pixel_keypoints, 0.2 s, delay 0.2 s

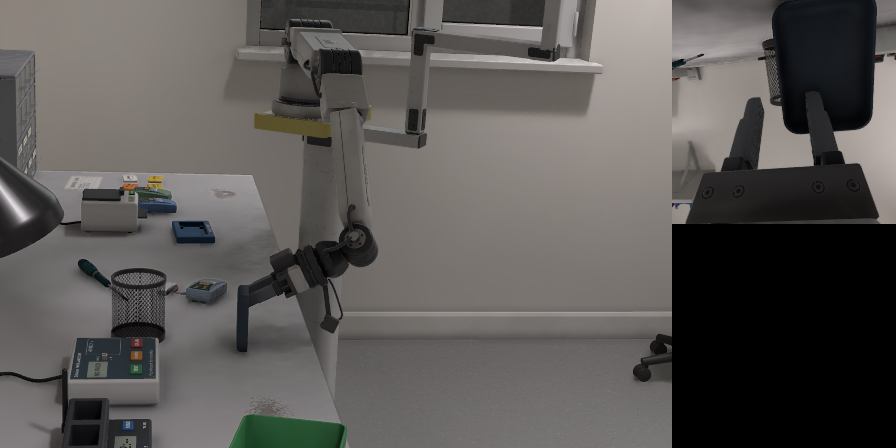R -136 113 1769, -91 42 3, 10 27 -96, 34. Camera 666, 6 -96 -27

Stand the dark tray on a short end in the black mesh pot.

R492548498423590500424606499
